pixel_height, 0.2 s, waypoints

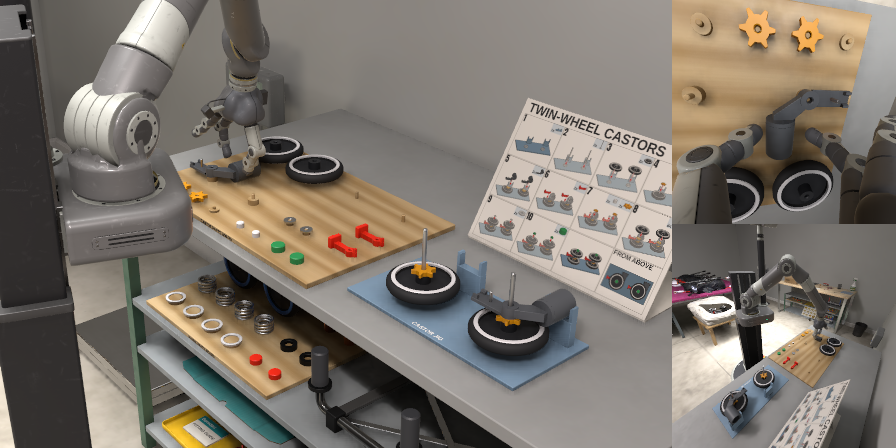R -217 837 2024, -12 98 13, -63 -17 76, 57, tips 0 -41 175, 30 122 159, 0 39 178, -30 123 159. Base. Camera 907, 0 44 90, 100 0 0

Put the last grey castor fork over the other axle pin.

R237165049500500500501t500500500i500503497m500500500r500503498 B500500500
